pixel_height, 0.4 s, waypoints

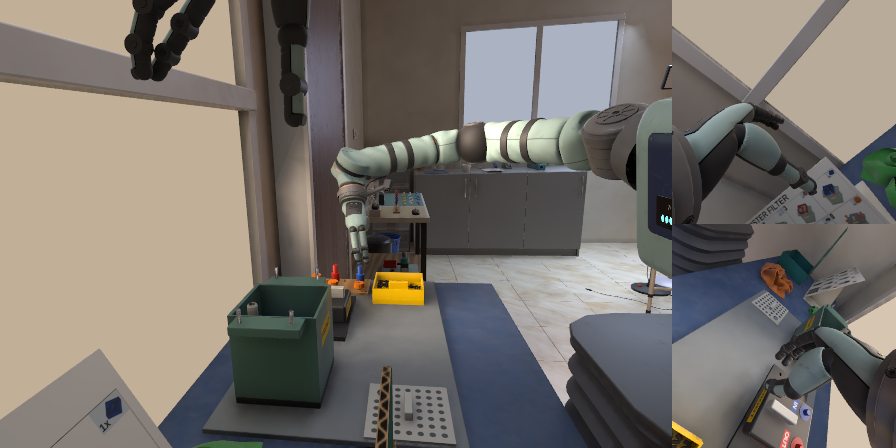R 48 253 825, 12 99 4, -17 6 -98, 29, tips 12 18 104, 20 60 106, 6 60 105. L -71 -32 275, -34 94 5, 93 34 -14, 81, tips 13 10 103, 18 -89 104, 3 -90 105. Base. Camera 413, -1 22 98, 100 4 0

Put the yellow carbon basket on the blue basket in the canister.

R393262102494500492501t500500500i500500500m500500500 L223086445 B500500500
